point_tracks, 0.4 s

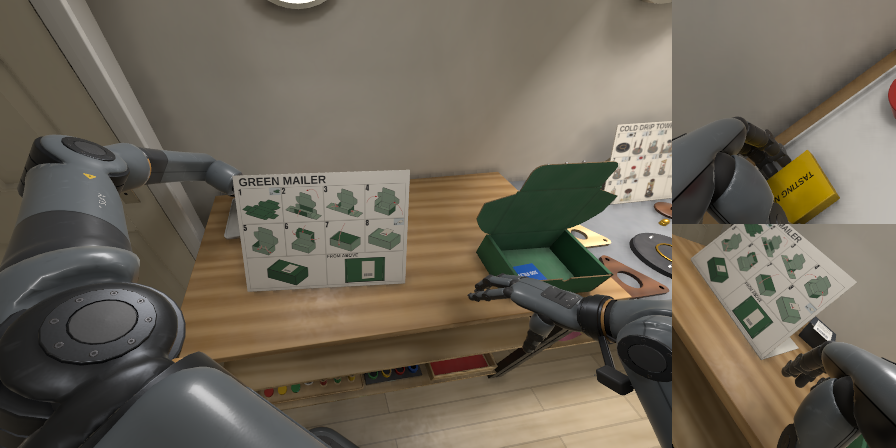R 321 182 491, -9 63 78, -51 -70 51, 96, tips 17 -13 122, 29 106 123, 6 107 125, -18 108 121. L -296 -64 890, 0 69 72, 18 71 -68, 59, tips 17 -7 124, 27 -84 125, 6 -83 125, -16 -83 121. Base. Head 29 45. Camera 1402, 0 -71 -70
0: (546.2, 291.5, 0.398)
1: (527.6, 345.6, 0.461)
2: (477.1, 292.4, 0.520)
3: (0.017, -0.013, 0.122)
4: (0.029, 0.106, 0.123)
5: (0.006, 0.107, 0.125)
6: (-0.018, 0.108, 0.121)
10: (241.4, 176.5, 0.804)
11: (250.2, 212.4, 0.863)
12: (251.1, 197.4, 0.917)
13: (0.017, -0.007, 0.124)
14: (0.027, -0.084, 0.125)
15: (0.006, -0.083, 0.125)
16: (-0.016, -0.083, 0.121)
base: (0.000, 0.000, 0.000)
head: (0.500, 0.781)

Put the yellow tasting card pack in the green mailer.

0: (545.6, 291.0, 0.399)
1: (527.2, 345.2, 0.462)
2: (476.8, 292.0, 0.521)
5: (0.006, 0.107, 0.124)
6: (-0.018, 0.107, 0.121)
10: (241.6, 177.2, 0.806)
11: (250.4, 210.8, 0.873)
12: (251.1, 199.8, 0.913)
13: (0.017, -0.011, 0.124)
14: (0.027, -0.075, 0.125)
15: (0.006, -0.077, 0.125)
16: (-0.015, -0.074, 0.121)
